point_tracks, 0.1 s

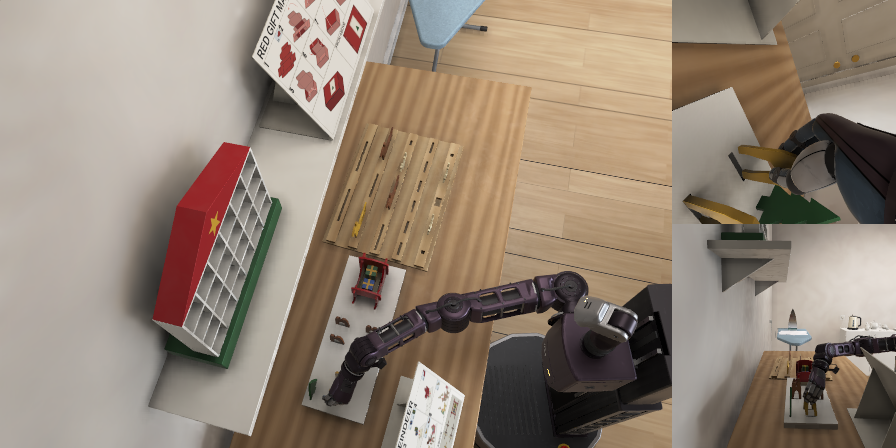R 0 482 1667, -39 31 87, -20 89 -40, 2, tips 13 34 104, 18 52 106, 4 46 107, -10 58 103, -23 59 92. Base. Camera 1794, -8 -42 -90
0: (352.5, 390.1, 1.563)
1: (335.8, 388.6, 1.671)
2: (334.3, 396.5, 1.662)
3: (0.013, 0.034, 0.104)
4: (0.018, 0.052, 0.106)
5: (0.004, 0.046, 0.107)
6: (-0.010, 0.058, 0.103)
7: (-0.023, 0.059, 0.092)
base: (0.000, 0.000, 0.000)

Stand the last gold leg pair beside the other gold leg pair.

0: (353.0, 389.3, 1.563)
1: (335.7, 388.6, 1.671)
2: (334.4, 395.9, 1.663)
3: (0.013, 0.042, 0.101)
4: (0.018, 0.049, 0.105)
5: (0.004, 0.041, 0.105)
6: (-0.010, 0.059, 0.103)
7: (-0.023, 0.060, 0.092)
